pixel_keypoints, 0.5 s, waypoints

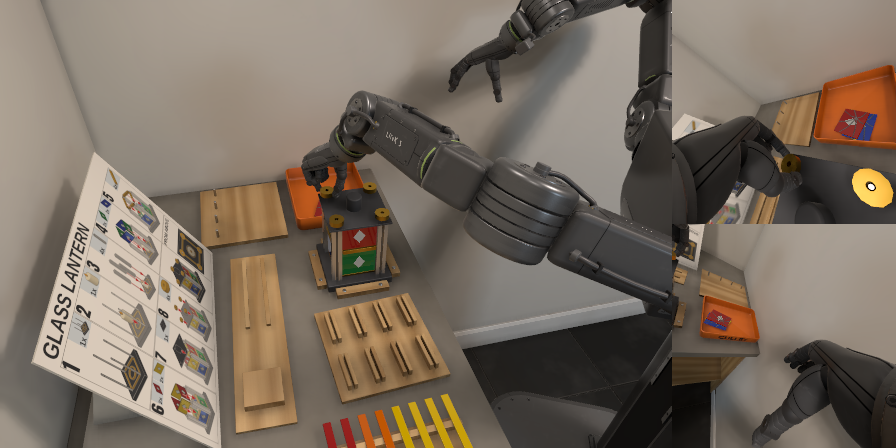R 286 -271 1022, 1 77 63, -85 -33 42, 81, tips 13 -10 103, 18 89 104, 3 90 105, -11 90 102, -24 88 86. L -18 -63 907, 1 77 64, 85 32 -41, 14, tips 14 -21 105, 14 -56 105, 6 -38 53, -8 -36 47, -19 -35 43. Base. Camera 695, -1 -77 -64

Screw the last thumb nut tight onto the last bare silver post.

R648214500 L491373473501466474483456477t499502500i499498500m500501503r500500501l500501502
